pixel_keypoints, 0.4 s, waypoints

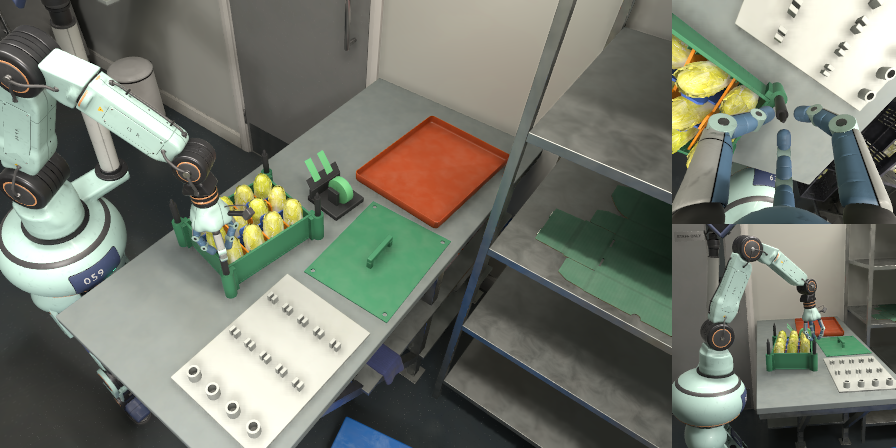R -271 61 1252, 8 75 66, -61 56 -56, 26, tips 0 -21 147, 18 11 147, -18 10 146. Base. Camera 1152, 1 -67 -74

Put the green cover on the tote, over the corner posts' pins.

R370463478391513482374533478t500500499i500500500m499500500 B500500500
